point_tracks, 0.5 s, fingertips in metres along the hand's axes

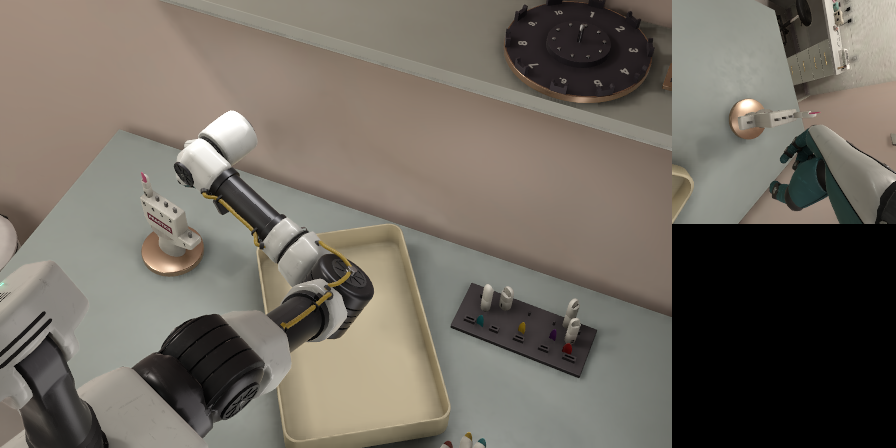R -218 -73 1722, 27 21 94, -96 6 26, 16, tips 15 25 125, 15 68 126, 7 44 74, -10 40 66, -21 39 60. Base. Camera 2290, -1 -63 -78
0: (186.5, 164.8, 1.609)
1: (223.3, 181.8, 1.717)
2: (204.6, 183.3, 1.726)
3 thumb: (0.015, 0.025, 0.125)
4 index: (0.015, 0.068, 0.126)
5 middle: (0.007, 0.044, 0.074)
6 ring: (-0.010, 0.040, 0.066)
7 little: (-0.021, 0.039, 0.060)
base: (0.000, 0.000, 0.000)

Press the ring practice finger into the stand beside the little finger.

0: (231.8, 174.6, 1.635)
1: (282.5, 198.6, 1.716)
2: (268.6, 194.0, 1.739)
3 thumb: (0.016, 0.025, 0.125)
5 middle: (0.007, 0.043, 0.074)
7 little: (-0.021, 0.039, 0.059)
